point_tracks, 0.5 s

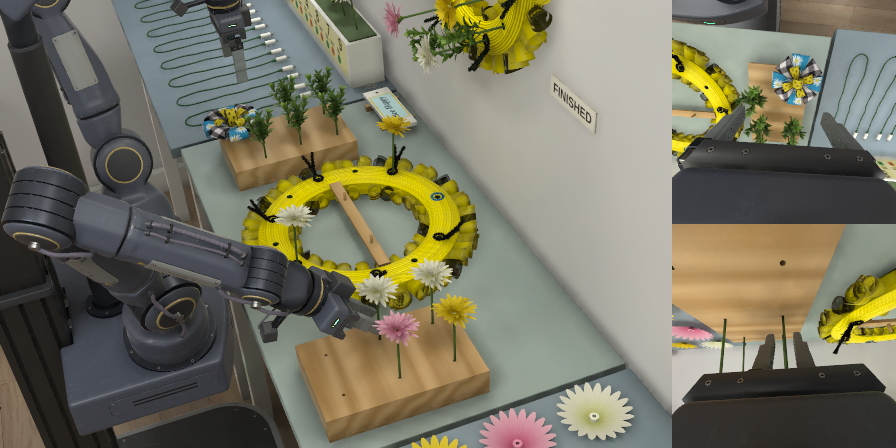R 56 149 1509, 72 34 60, -37 -54 75, 26. L -202 -320 1929, 10 79 61, -31 -55 77, 110. Base. Camera 1136, -10 -79 -61
0: (314.0, 296.0, 1.437)
1: (376.6, 328.0, 1.492)
2: (364.9, 309.8, 1.527)
10: (223.4, 6.6, 1.856)
11: (226.1, 48.6, 1.979)
12: (241.4, 76.6, 1.879)
base: (0.000, 0.000, 0.000)

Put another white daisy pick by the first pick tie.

0: (318.9, 297.9, 1.443)
1: (381.3, 329.6, 1.498)
2: (369.5, 311.5, 1.532)
10: (223.3, 6.5, 1.856)
11: (226.0, 48.6, 1.979)
12: (241.3, 76.6, 1.879)
